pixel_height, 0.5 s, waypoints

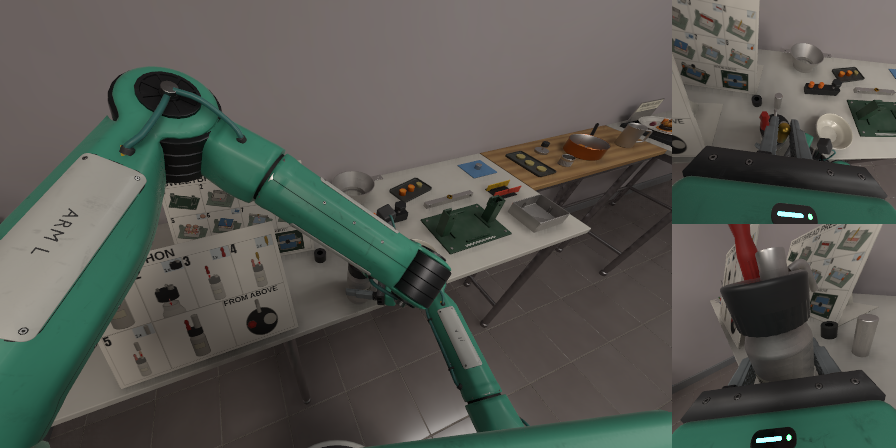R 46 636 426, -97 14 21, 21 0 98, 69. L 84 452 388, -17 60 78, 98 0 21, 17. Base. Camera 705, 0 70 72, 100 0 0

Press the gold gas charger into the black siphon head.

R352279068500500500489 L364232244500500500483 B500500500
